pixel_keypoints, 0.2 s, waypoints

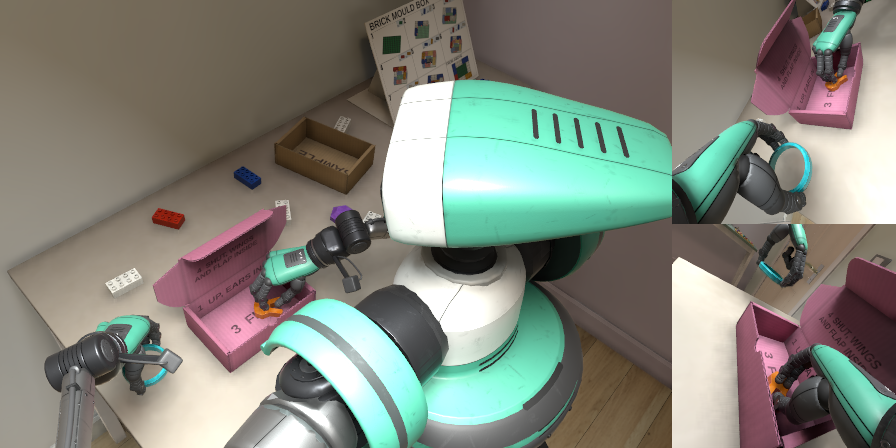R -123 153 1109, -31 69 66, -93 -6 -37, 11, tips 16 36 123, 23 62 125, 6 63 124, -10 42 59, -22 40 54. L -308 225 911, -4 67 74, 1 74 -67, 68, tips 17 -5 124, 24 -88 126, 6 -87 125, -10 -43 56, -22 -42 51. Base. Camera 945, 5 -69 -73

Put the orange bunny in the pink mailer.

R449558500447616503428617502t499491502i501505501m500503501r500498507l501499506 L293646500304737506314676495t500483499i499509500m500507499r500500500l501501501 B500500500
